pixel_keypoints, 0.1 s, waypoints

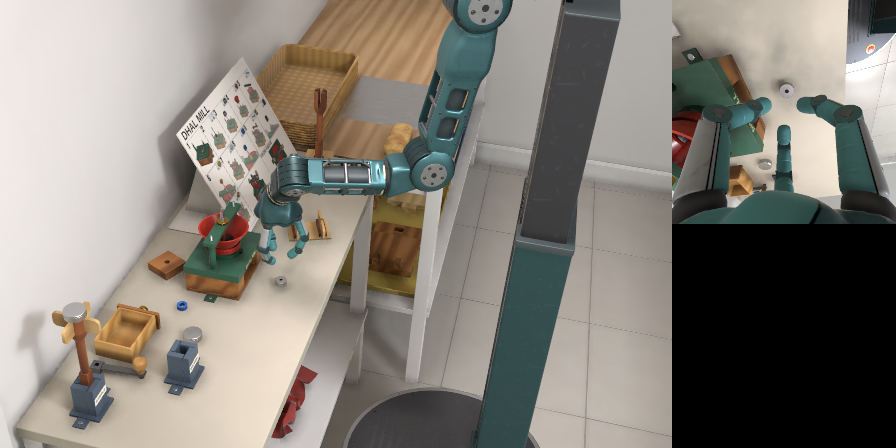R -123 60 1866, -3 81 58, 50 52 -69, 36, tips 0 -26 152, 23 13 152, -23 13 152. Base. Camera 1229, 4 -81 -58

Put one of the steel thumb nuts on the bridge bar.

R445503516439560514450579517t500501500i500500500m499500500 B500500500
